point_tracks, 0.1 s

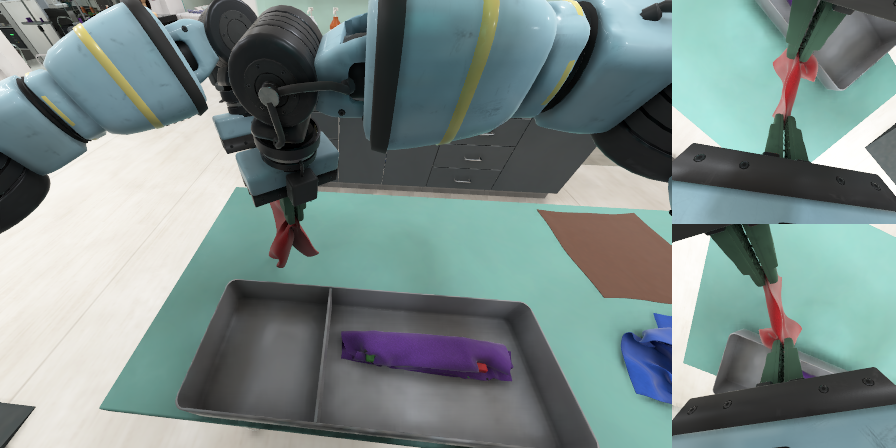R -66 -16 374, -10 55 83, 86 -37 35, 4. L -114 -73 429, 11 81 57, -87 36 -34, 4. Base. Head 0 46. Camera 1271, 0 -70 -72
0: (288.0, 151.5, 0.275)
1: (285.7, 215.6, 0.370)
2: (299.6, 210.3, 0.379)
10: (250.4, 109.9, 0.361)
11: (264.7, 184.5, 0.425)
12: (277.7, 180.4, 0.433)
base: (0.000, 0.000, 0.000)
head: (-0.001, 0.800)

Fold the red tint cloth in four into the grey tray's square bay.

0: (292.1, 148.2, 0.261)
1: (286.9, 217.5, 0.353)
2: (300.4, 210.6, 0.363)
10: (236.4, 107.8, 0.338)
11: (256.5, 186.7, 0.403)
12: (269.4, 181.3, 0.413)
